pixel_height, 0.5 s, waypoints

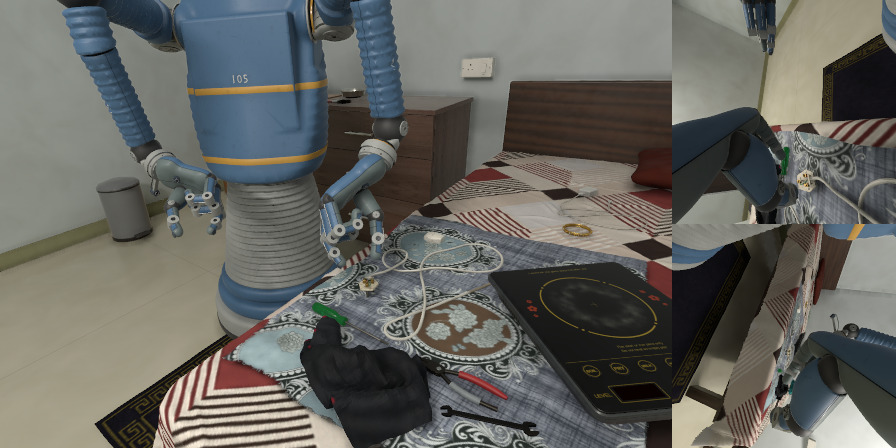R -389 396 898, 15 47 -87, 98 7 20, 33, tips 27 34 198, 27 116 200, 11 70 120, -19 65 107. L 22 427 770, 17 80 -57, 98 -6 20, 33, tips 27 -34 198, 27 -116 200, 10 -69 119, -19 -65 106. Camera 518, -3 41 91, 100 6 0

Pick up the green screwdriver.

R194227122500500500501t500500500i500500500m500500500r500500500 L337263100461461488489t500492500i501508500m500499501r500500500
